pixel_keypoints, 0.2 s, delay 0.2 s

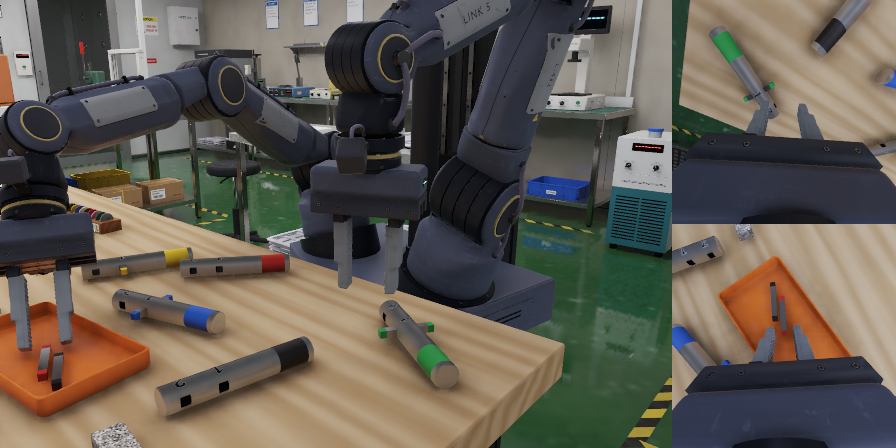R -293 112 571, 23 93 -29, -92 11 -38, 26. L 34 57 600, 1 96 27, -95 -8 31, 40. Camera 1132, -1 -96 -27

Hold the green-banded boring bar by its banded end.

R216449489255605493205617487 L541415477511581476567588482
